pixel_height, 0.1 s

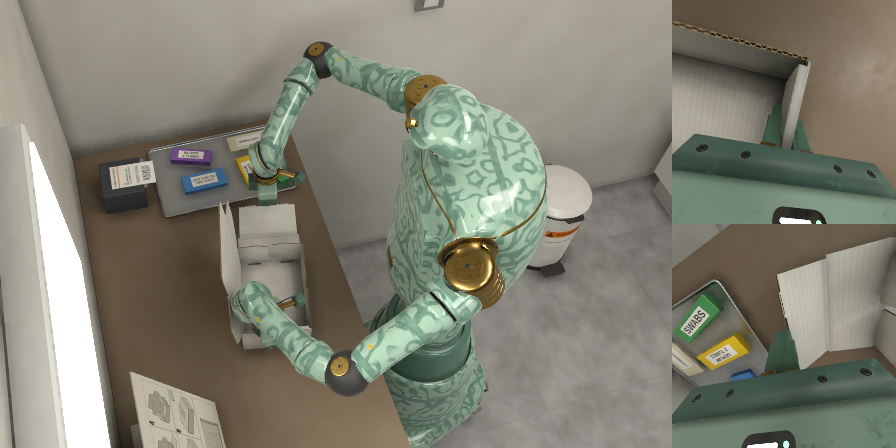R -97 1638 1239, -2 100 9, 12 9 -99, 0. L -24 1680 855, 38 92 4, 11 -1 -99, 9. Base. Camera 1705, 4 81 58, 100 -5 0

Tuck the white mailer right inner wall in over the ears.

R266204085493500499501 L288339022501500496491 B500500500
